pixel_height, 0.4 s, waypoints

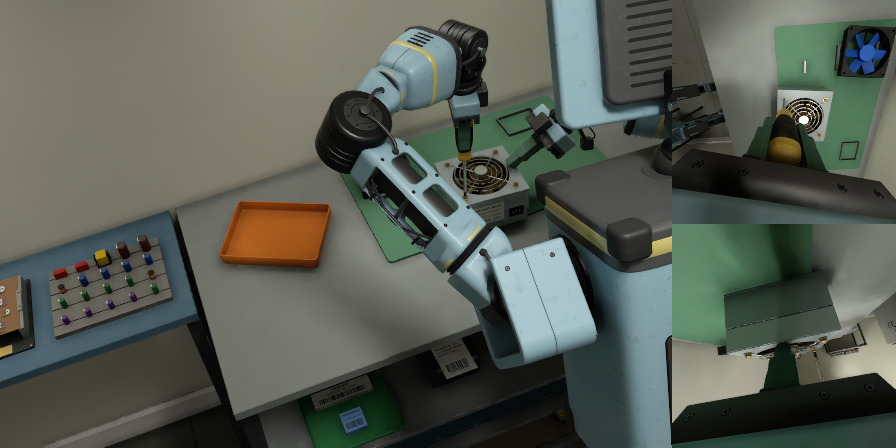R 234 1122 1231, -78 60 -19, 24 0 -97, 0. L 119 968 1143, 0 100 1, -4 -1 100, 31. Base. Camera 1235, -9 71 69, 99 13 0

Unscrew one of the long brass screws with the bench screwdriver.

R513163105500500498501 L461134270500575500469 B500500500
